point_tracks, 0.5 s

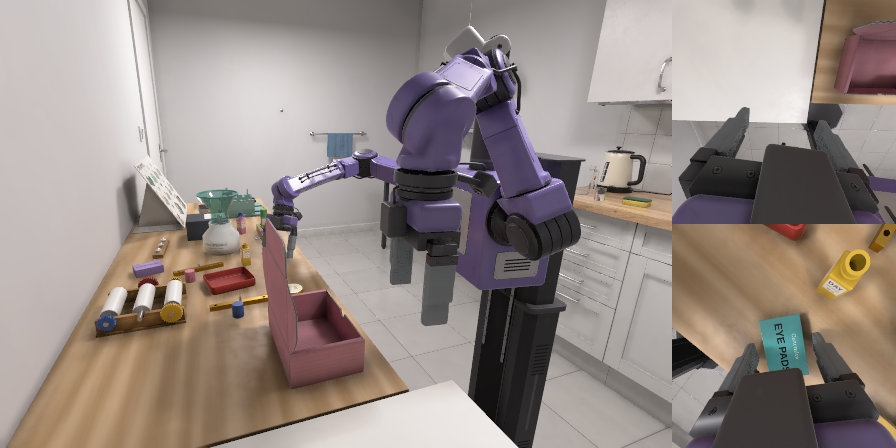R -190 94 1183, -12 99 -5, -95 -10 31, 78. L 99 85 451, -1 96 28, -19 -28 94, 94. Base. Camera 447, 1 -96 -28
0: (281.3, 215.4, 1.190)
1: (290.2, 253.7, 1.168)
2: (263.3, 250.0, 1.198)
10: (422.4, 196.8, 0.418)
11: (398.5, 272.8, 0.505)
12: (435.6, 315.0, 0.398)
base: (0.000, 0.000, 0.000)

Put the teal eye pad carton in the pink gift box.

0: (281.5, 213.0, 1.189)
1: (286.7, 250.8, 1.172)
2: (266.9, 248.0, 1.194)
10: (422.6, 196.9, 0.418)
11: (398.7, 272.8, 0.505)
12: (435.8, 315.1, 0.398)
